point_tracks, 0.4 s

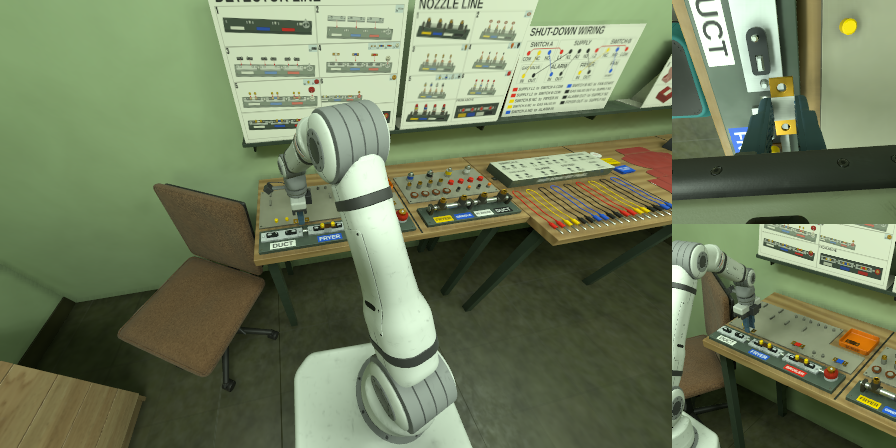R -127 -19 814, 0 69 72, -19 -71 68, 19. Camera 627, 0 -69 -72
0: (295.9, 191.8, 0.727)
1: (300.6, 221.6, 0.801)
2: (299.7, 214.2, 0.827)

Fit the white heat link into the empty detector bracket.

0: (273.6, 199.8, 0.710)
1: (280.1, 227.9, 0.789)
2: (280.0, 223.8, 0.803)
